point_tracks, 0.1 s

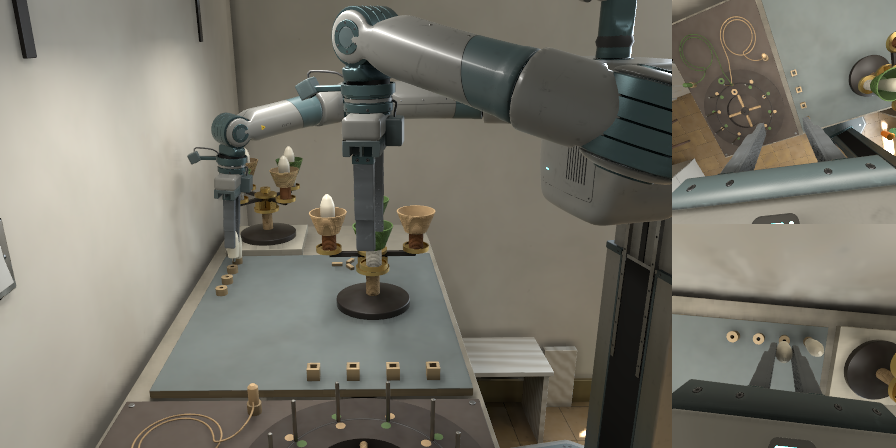R -243 38 1387, -5 94 32, 9 -32 94, 27. L 48 11 819, 3 95 31, 21 -31 93, 70. Base. Camera 564, -3 -95 -31
0: (230.9, 189.9, 1.348)
1: (228.5, 242.7, 1.365)
2: (233.6, 235.8, 1.409)
10: (368.1, 144.9, 0.781)
11: (374.2, 220.8, 0.860)
12: (364.3, 241.8, 0.777)
base: (0.000, 0.000, 0.000)

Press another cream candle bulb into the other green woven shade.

0: (248.0, 174.4, 1.323)
1: (246.8, 226.5, 1.352)
2: (248.5, 223.7, 1.371)
10: (368.3, 144.8, 0.781)
11: (374.3, 220.8, 0.860)
12: (364.5, 241.8, 0.777)
